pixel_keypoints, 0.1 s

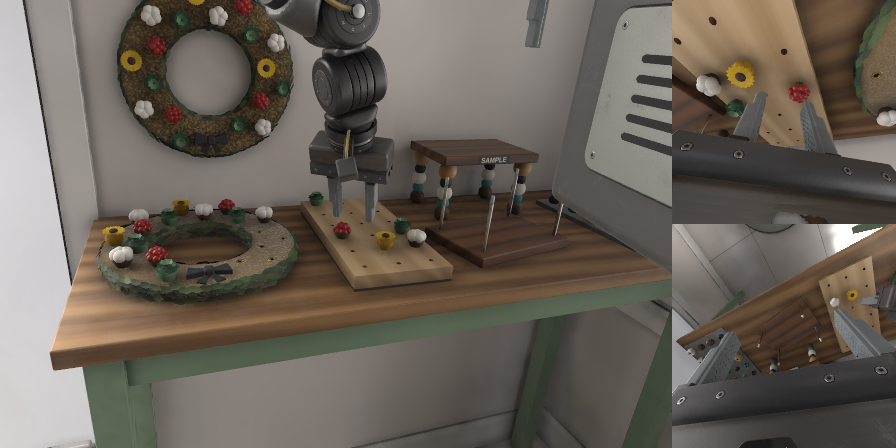R 289 -215 563, -5 93 37, -100 -2 -10, 110. L 27 -21 737, 5 75 66, -95 -16 26, 41. Camera 328, 5 -93 -37

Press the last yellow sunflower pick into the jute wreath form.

R772097500 L546386477523485477563492484
